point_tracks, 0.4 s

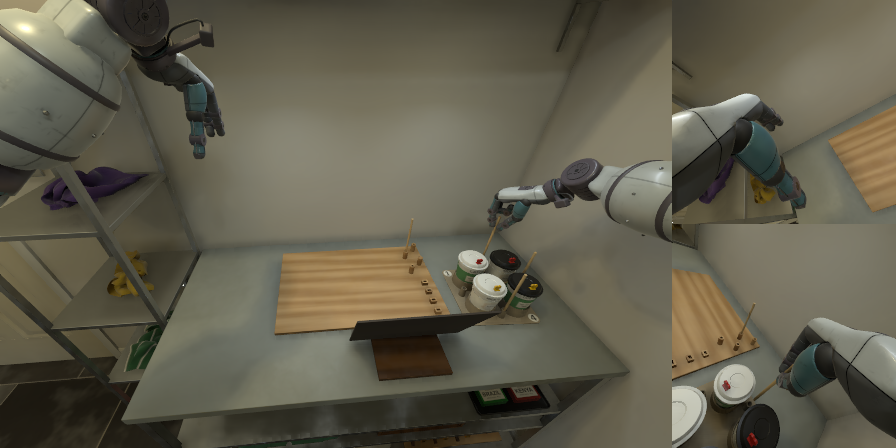R 527 1 865, -8 76 65, -59 -56 59, 0, tips 21 49 153, 24 71 155, 9 55 79. L -277 -185 576, 0 81 58, 12 58 -81, 119, tips 22 14 152, 30 -130 154, 6 -130 154. Base. Camera 747, 0 -81 -58
0: (515.9, 192.5, 0.787)
1: (499.8, 225.0, 0.859)
2: (494.0, 221.5, 0.871)
3: (0.021, 0.049, 0.153)
4: (0.024, 0.071, 0.155)
5: (0.009, 0.055, 0.079)
10: (190.0, 74.7, 0.506)
11: (197.8, 149.0, 0.520)
12: (215.2, 128.3, 0.632)
13: (0.022, 0.014, 0.152)
14: (0.030, -0.130, 0.154)
15: (0.006, -0.130, 0.154)
base: (0.000, 0.000, 0.000)

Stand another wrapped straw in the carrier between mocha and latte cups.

0: (512.5, 200.8, 0.804)
1: (497.1, 231.9, 0.875)
2: (491.3, 228.4, 0.887)
3: (0.022, 0.057, 0.150)
4: (0.025, 0.064, 0.152)
5: (0.009, 0.056, 0.079)
10: (190.3, 74.5, 0.507)
11: (198.1, 148.8, 0.520)
12: (215.5, 128.2, 0.633)
